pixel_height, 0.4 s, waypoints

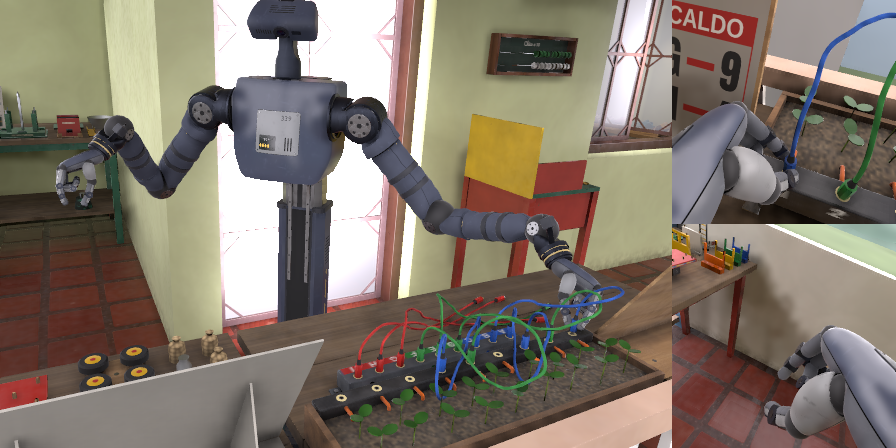R -629 397 1270, 5 92 -39, -84 -17 -52, 15, tips 15 25 124, 15 68 126, 6 43 74, -10 40 66, -21 39 59. L 507 514 963, -31 75 -59, -88 1 48, 1, tips 13 -36 124, 15 -59 127, 7 -45 63, -10 -43 56, -22 -41 51. Base. Camera 611, 1 32 95, 100 -4 0

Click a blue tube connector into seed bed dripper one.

R074199214500500500499t500500500i500500500m500500500r500500499l500500500 L572325086498500497499t504466483i507535482m500500500r500501500l500499500
